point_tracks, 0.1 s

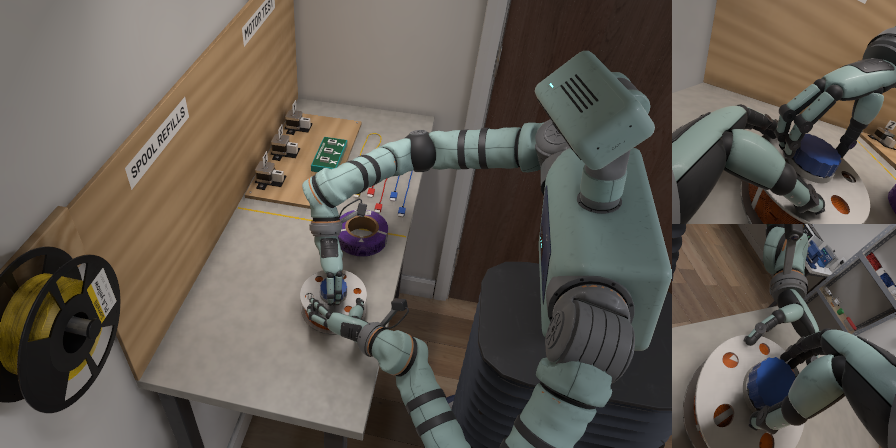R -5 129 1204, 0 73 68, 5 68 -73, 64, tips 13 1 105, 17 78 105, 4 78 105. L 1 162 1189, -14 -36 92, 99 -1 15, 81, tips 15 7 102, 18 -89 104, 4 -90 105. Base. Camera 1839, 0 -73 -68
0: (332.7, 244.2, 1.122)
1: (331.8, 270.2, 1.235)
2: (333.9, 301.1, 1.173)
3: (0.013, 0.001, 0.105)
4: (0.017, 0.078, 0.105)
5: (0.004, 0.078, 0.105)
10: (344.7, 333.8, 1.078)
11: (359.8, 301.7, 1.196)
12: (311.1, 303.0, 1.181)
13: (0.015, 0.007, 0.102)
14: (0.018, -0.089, 0.104)
15: (0.004, -0.090, 0.105)
base: (0.000, 0.000, 0.000)

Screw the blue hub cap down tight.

0: (332.4, 244.7, 1.122)
1: (323.2, 272.4, 1.231)
2: (342.7, 299.5, 1.177)
10: (344.1, 335.2, 1.082)
11: (356.6, 303.2, 1.199)
12: (314.0, 304.8, 1.187)
13: (0.010, 0.006, 0.103)
14: (0.018, -0.089, 0.105)
15: (-0.002, -0.084, 0.106)
